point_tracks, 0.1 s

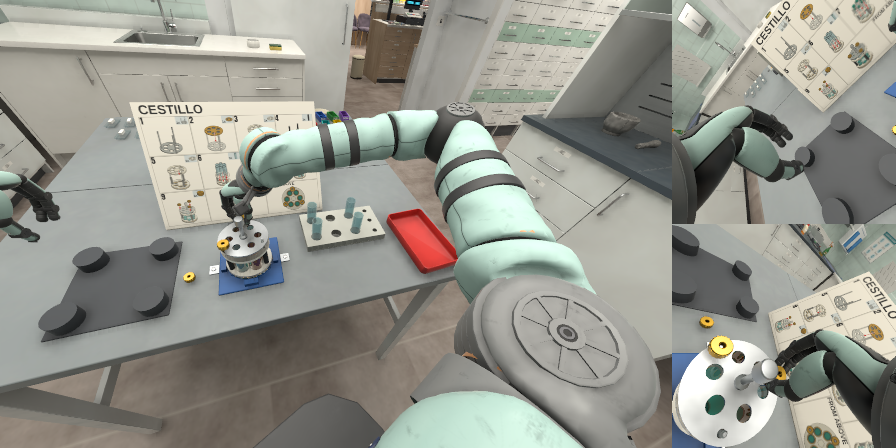R -207 -13 517, -8 70 71, -86 -41 30, 16, tips 13 26 104, 20 54 105, 6 55 105. L -443 1 351, -10 70 71, 30 70 -65, 29, tips 12 -19 104, 20 -61 105, 5 -61 105. Base. Camera 495, 9 -69 -71
0: (227.4, 170.1, 0.431)
1: (246.9, 220.3, 0.511)
2: (234.8, 213.7, 0.522)
3: (0.013, 0.026, 0.104)
4: (0.020, 0.054, 0.105)
5: (0.006, 0.055, 0.105)
10: (-47.8, 149.9, 0.265)
11: (28.6, 236.0, 0.335)
12: (45.9, 212.6, 0.367)
13: (0.012, -0.019, 0.104)
14: (0.020, -0.061, 0.105)
15: (0.005, -0.061, 0.105)
base: (0.000, 0.000, 0.000)

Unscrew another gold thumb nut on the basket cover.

0: (228.5, 169.6, 0.432)
1: (245.7, 217.0, 0.517)
2: (236.5, 215.8, 0.517)
3: (0.013, 0.036, 0.101)
4: (0.019, 0.049, 0.104)
5: (0.005, 0.050, 0.103)
10: (-46.9, 149.6, 0.266)
11: (29.2, 235.8, 0.335)
12: (46.4, 212.4, 0.367)
13: (0.012, -0.018, 0.104)
15: (0.005, -0.060, 0.105)
